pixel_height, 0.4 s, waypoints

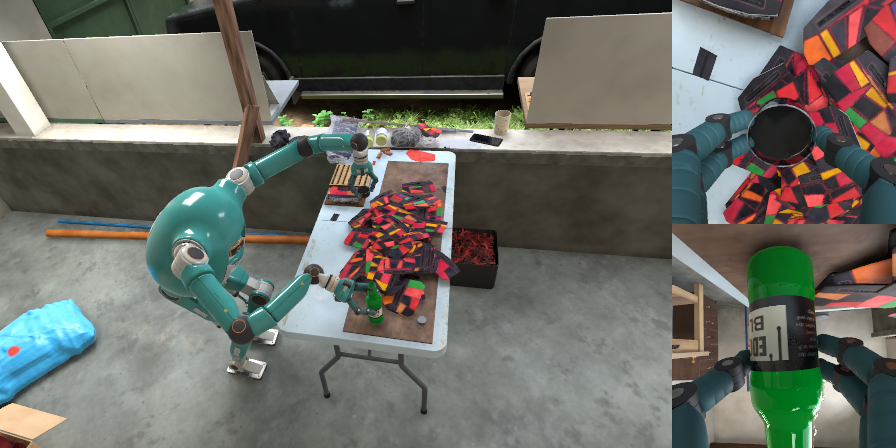R -4 1217 951, 85 43 -30, 34 0 94, 47, tips 0 -32 145, 12 33 146, -12 31 146. L -8 1140 1509, 1 100 0, 100 -1 4, 48, tips 0 32 145, 12 -33 146, -12 -33 147. Base. Camera 1312, -7 66 75, 99 11 0

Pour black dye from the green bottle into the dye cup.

R373304090500500500486t500531488i500472492m500475493 L363189172500500500485t500492498i500506499m500508499 B500500500
